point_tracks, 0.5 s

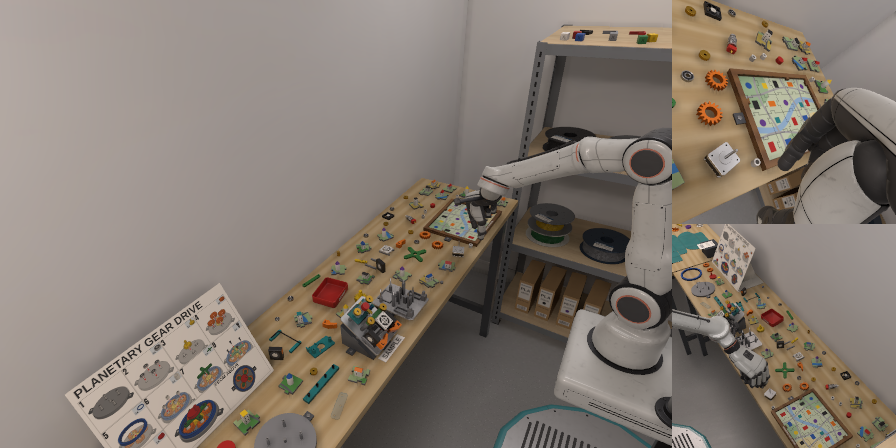R 499 18 1504, 21 82 52, -3 -53 85, 28, tips 22 32 176, 22 100 178, 9 62 105, -14 57 93, -30 55 84. Base. Camera 1004, -8 -84 -54
0: (475.2, 199.2, 1.441)
1: (478.8, 232.0, 1.484)
2: (474.5, 224.6, 1.524)
3: (0.022, 0.032, 0.176)
4: (0.022, 0.100, 0.178)
5: (0.009, 0.062, 0.105)
6: (-0.014, 0.057, 0.093)
7: (-0.030, 0.055, 0.084)
base: (0.000, 0.000, 0.000)

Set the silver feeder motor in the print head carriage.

0: (462.2, 203.7, 1.493)
1: (465.6, 236.0, 1.531)
2: (465.3, 228.1, 1.572)
3: (0.021, 0.030, 0.176)
4: (0.021, 0.103, 0.178)
5: (0.009, 0.063, 0.105)
6: (-0.014, 0.057, 0.094)
